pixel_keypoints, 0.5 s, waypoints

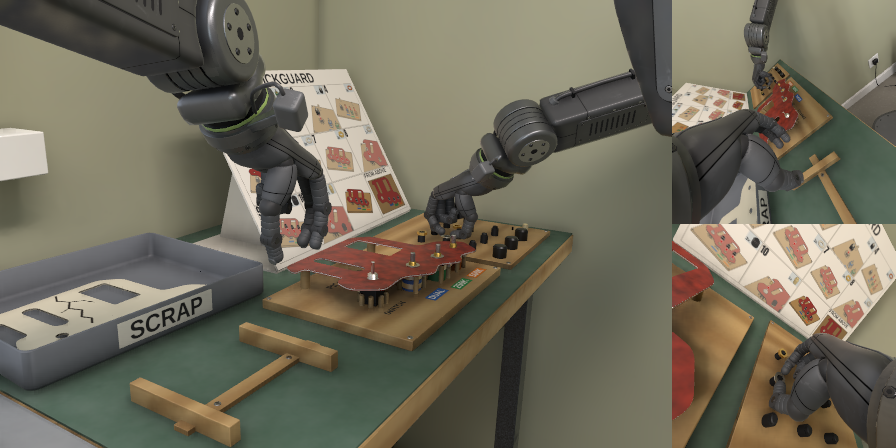R 171 21 928, -5 95 31, -67 -26 69, 5, tips 15 26 90, 15 49 92, 6 37 58, -8 34 52, -18 33 47. L -39 18 556, -1 97 26, -52 22 -82, 40, tips 13 -13 104, 20 -66 105, 6 -65 105, -8 -34 56, -18 -33 50. Base. Camera 273, 1 -96 -26

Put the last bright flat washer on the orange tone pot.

R619372486616491488605486484t500502499i501496498m500500499r500500499l500500500 L454330499438538503473516496t501500500i500501500m500499500r499500499l500500500 B500500500
